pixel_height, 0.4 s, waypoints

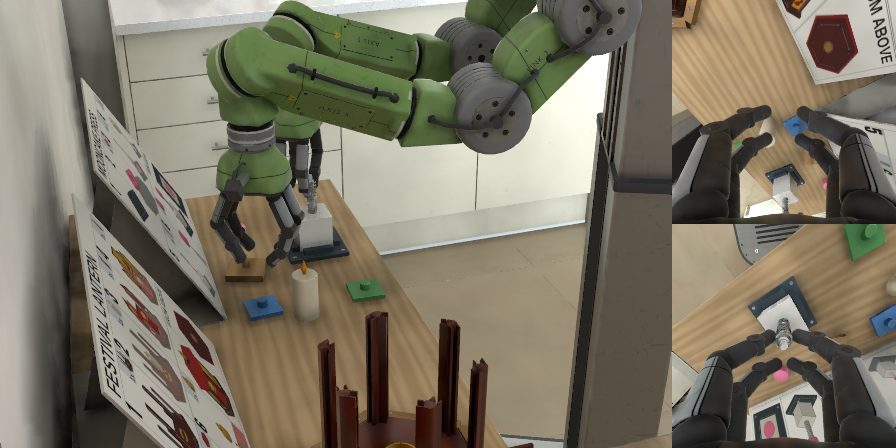R -78 606 1342, -1 100 0, -26 0 -97, 16, tips 19 -16 147, 18 17 147, -18 10 145, -18 -10 145. L -119 570 1056, 0 100 0, -97 0 25, 27, tips 18 21 146, 18 -22 146, -18 -21 146, -18 21 146. Base. Camera 721, -1 45 89, 100 3 0

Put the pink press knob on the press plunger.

R298174130500498500518t500491500i500509500m500513501r500486501 L259248151500500500499t500499500i500500500m500500500r500500500 B501500500
